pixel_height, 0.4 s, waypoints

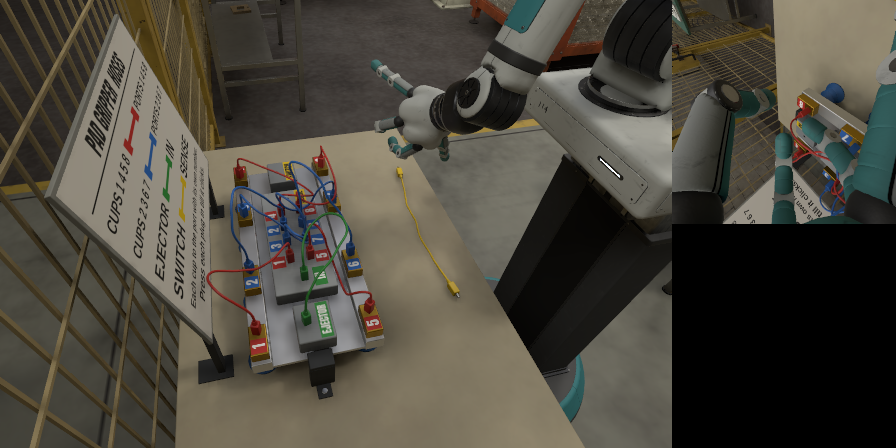R 121 436 671, -36 62 69, -66 35 -66, 36, tips 0 -26 147, 113 -36 130, 16 21 147, -15 21 146, -112 -37 130. Base. Camera 668, 1 73 69, 100 -1 0

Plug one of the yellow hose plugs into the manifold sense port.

R401128178517479456501t500500500i500500500m500500500r500500500l499500499 B500500500
